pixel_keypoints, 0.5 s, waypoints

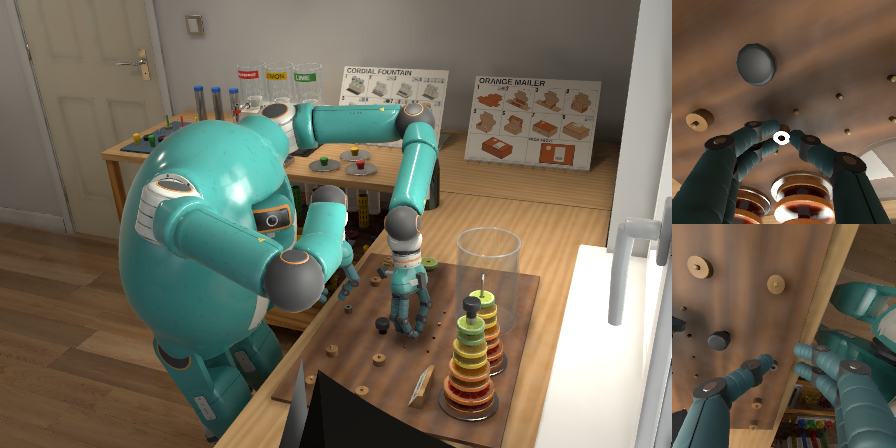R -8 148 1430, 2 80 60, -99 -5 11, 22, tips 0 -20 145, 12 19 146, -12 19 146. L 167 222 1424, 13 95 28, 74 -28 61, 9, tips 0 14 145, 12 -13 146, -12 -13 147. Base. Camera 880, -6 -89 -44

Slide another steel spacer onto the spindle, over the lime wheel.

R494537500504603500487601500t500500500i500500500m500500500 L605473418612558417604562422t500496499i500502499m500504499 B500500500
